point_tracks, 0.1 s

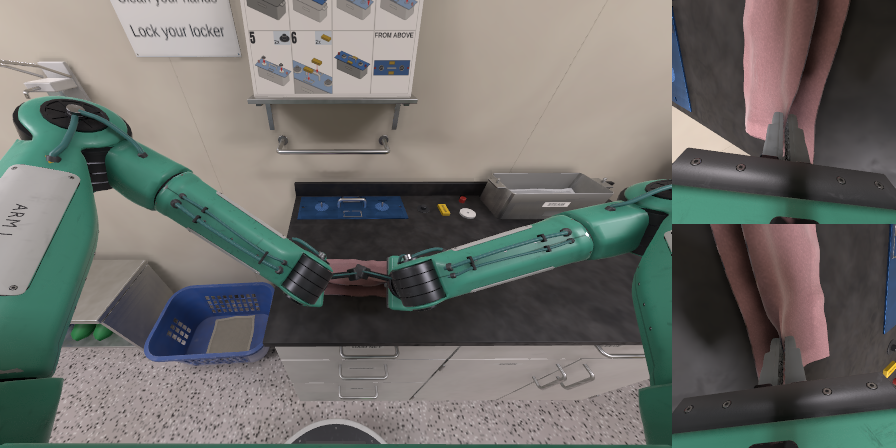R 139 153 586, 0 25 97, 6 -97 25, 4. L -47 147 590, 1 26 97, -7 96 -26, 4. Base. Head 0 41. Camera 537, 0 -75 -66
0: (401.3, 281.6, 0.470)
1: (388.1, 286.1, 0.583)
2: (388.1, 276.7, 0.589)
10: (311.9, 277.9, 0.474)
11: (316.6, 283.6, 0.587)
12: (317.4, 274.2, 0.593)
base: (0.000, 0.000, 0.000)
head: (0.002, 0.720)

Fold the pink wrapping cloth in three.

0: (401.2, 286.3, 0.468)
1: (387.9, 288.1, 0.583)
2: (388.0, 280.1, 0.587)
10: (311.8, 282.8, 0.473)
11: (316.6, 285.3, 0.587)
12: (317.2, 277.5, 0.592)
